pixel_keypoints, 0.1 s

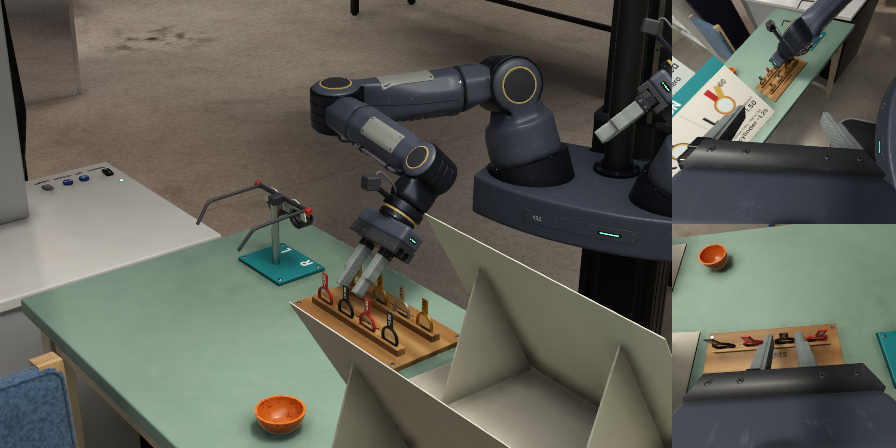R 27 96 1757, -56 82 -9, -60 -33 73, 30. L 409 -138 1669, -75 60 27, 28 -9 96, 110. Camera 1686, -1 -91 -41

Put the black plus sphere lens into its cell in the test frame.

R555501500523602500504585500 L834288500
